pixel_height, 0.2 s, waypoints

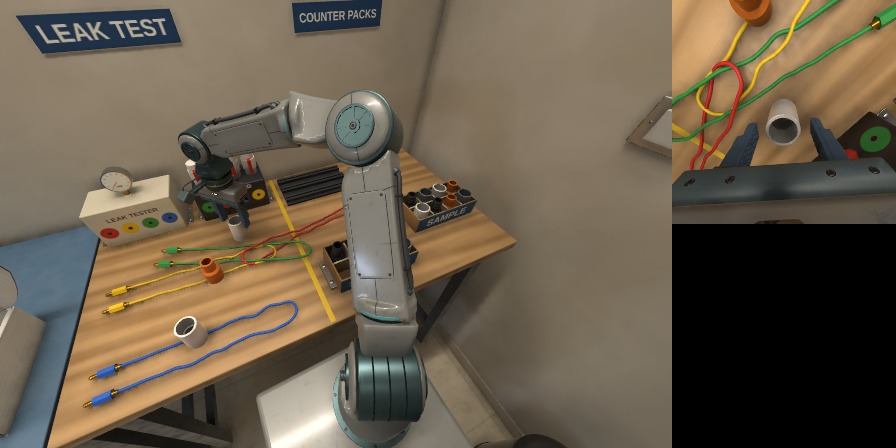R -273 481 483, 0 100 0, -94 0 35, 62. Base. Head -26 46. Camera 547, 0 72 70, 100 0 0

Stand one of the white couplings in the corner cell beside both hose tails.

R234219065500499499500 B500500499 E500500
